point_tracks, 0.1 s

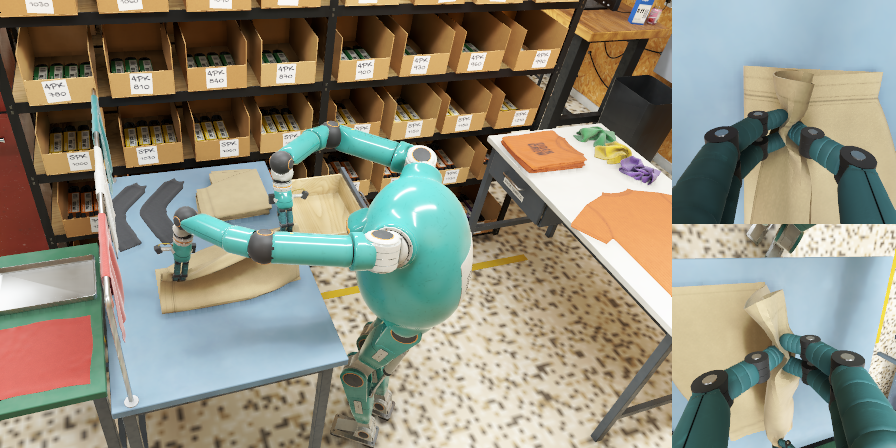R -168 19 1870, 0 89 46, 34 43 -84, 0, tips 0 -9 143, 12 4 145, -12 4 145. L -507 165 1840, -26 78 57, -32 -63 71, 0, tips 0 11 145, 12 -4 146, -12 -4 146. Base. Camera 2279, 10 -75 -65
0: (281.9, 195.3, 1.815)
1: (282.6, 227.5, 1.878)
2: (284.2, 230.2, 1.861)
3: (0.000, -0.009, 0.143)
4: (0.012, 0.004, 0.145)
5: (-0.012, 0.004, 0.145)
10: (180.9, 246.3, 1.771)
11: (176.5, 272.3, 1.847)
12: (177.3, 276.6, 1.833)
13: (0.000, 0.011, 0.145)
14: (0.012, -0.004, 0.146)
15: (-0.012, -0.004, 0.146)
base: (0.000, 0.000, 0.000)

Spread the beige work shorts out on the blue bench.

0: (282.2, 195.6, 1.813)
1: (282.9, 227.8, 1.876)
2: (284.5, 230.5, 1.860)
3: (0.000, 0.011, 0.132)
4: (0.012, -0.014, 0.136)
5: (-0.012, -0.010, 0.136)
10: (180.9, 246.8, 1.770)
11: (176.5, 272.7, 1.846)
12: (177.3, 277.1, 1.832)
13: (0.000, -0.013, 0.131)
14: (0.012, 0.015, 0.136)
15: (-0.012, 0.014, 0.136)
base: (-0.001, 0.001, 0.000)
